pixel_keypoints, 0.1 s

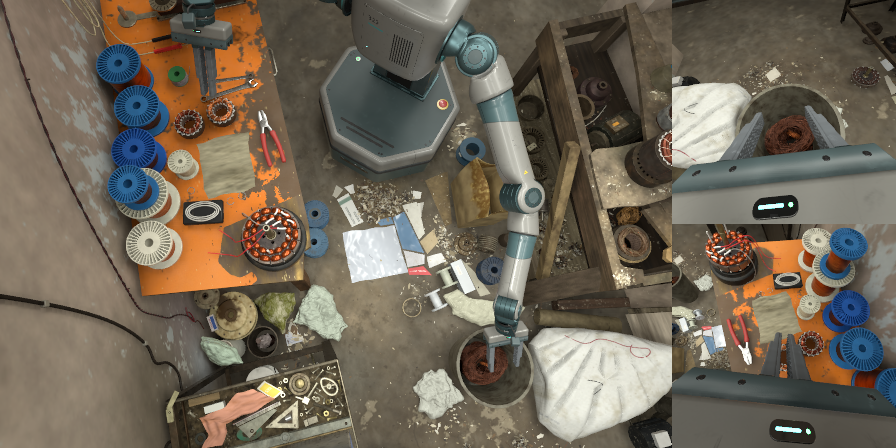R -319 -336 1091, -10 72 69, -98 -19 6, 10. L 563 472 1468, 15 85 51, -98 19 -4, 77. Camera 1897, 0 -22 -97

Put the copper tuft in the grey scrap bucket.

R367227500378300500367297500 L667668499651712499679703499
